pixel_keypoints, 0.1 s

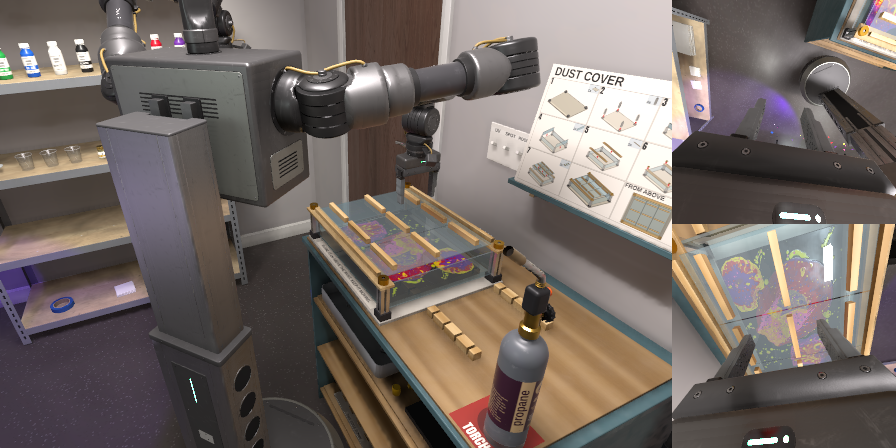R 220 -79 1174, 3 87 48, -91 23 -34, 87. L -344 -412 1366, 3 88 48, 45 42 -79, 50. Base. Camera 1588, -3 -88 -48

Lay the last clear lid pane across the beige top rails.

R579383505596438508556452502 L386247499 B500500500
